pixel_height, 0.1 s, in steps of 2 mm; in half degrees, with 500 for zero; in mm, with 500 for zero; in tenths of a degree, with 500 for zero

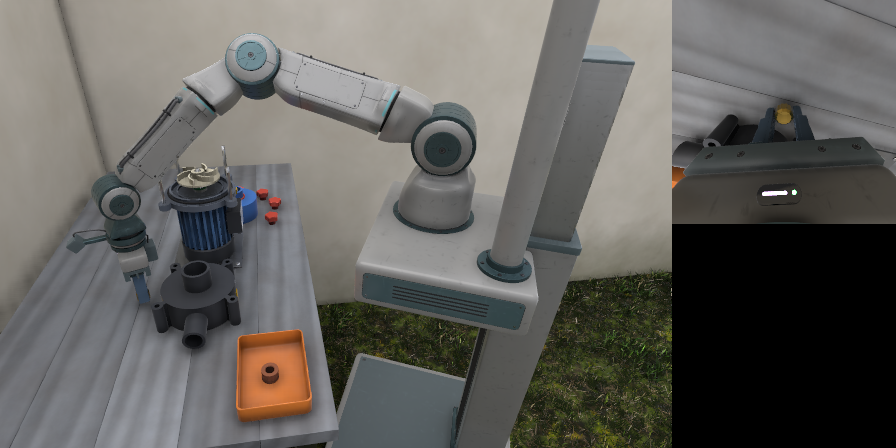R -394 608 705, 0 100 -1, -49 1 87, 25. Base. Camera 1401, 1 52 85, 100 -2 0

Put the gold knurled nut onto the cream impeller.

R137272422500462501490 B500500500
